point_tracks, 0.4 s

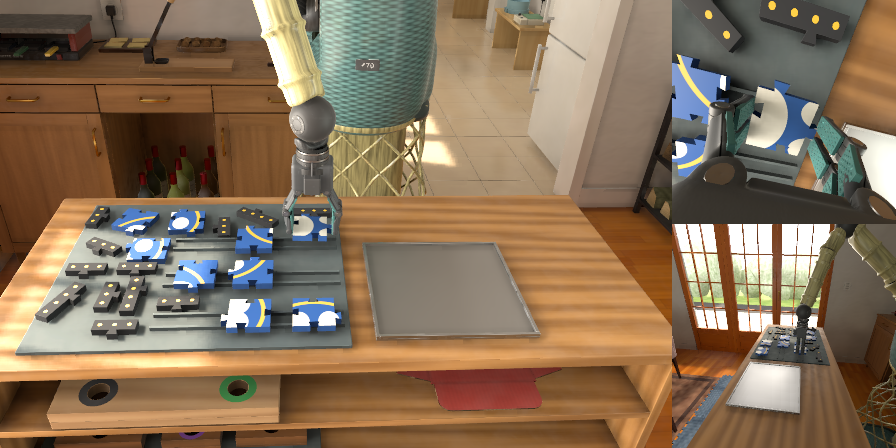R -48 -2 1237, -2 85 53, 100 1 2, 79. Base. Camera 725, 2 -84 -53
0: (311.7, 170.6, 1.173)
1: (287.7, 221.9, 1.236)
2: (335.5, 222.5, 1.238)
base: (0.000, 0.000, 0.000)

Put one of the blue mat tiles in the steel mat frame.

0: (335.2, 169.3, 1.144)
1: (312.7, 218.6, 1.218)
2: (355.6, 225.8, 1.198)
